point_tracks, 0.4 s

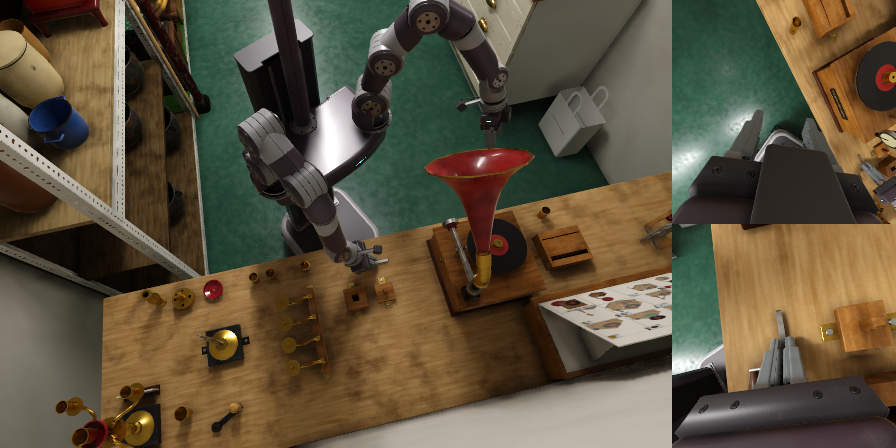R 123 129 1322, 54 25 81, 22 88 -41, 7. L 488 -263 1209, 31 60 73, -46 77 -44, 58. Base. Camera 1289, -5 -40 -92
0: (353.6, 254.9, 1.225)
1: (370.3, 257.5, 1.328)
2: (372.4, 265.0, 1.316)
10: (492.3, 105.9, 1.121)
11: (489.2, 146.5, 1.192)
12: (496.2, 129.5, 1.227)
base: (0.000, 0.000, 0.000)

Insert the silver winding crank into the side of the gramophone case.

0: (354.9, 249.7, 1.185)
1: (372.2, 253.8, 1.286)
2: (373.9, 259.8, 1.278)
10: (492.4, 106.1, 1.121)
11: (489.3, 146.7, 1.192)
12: (496.3, 129.7, 1.226)
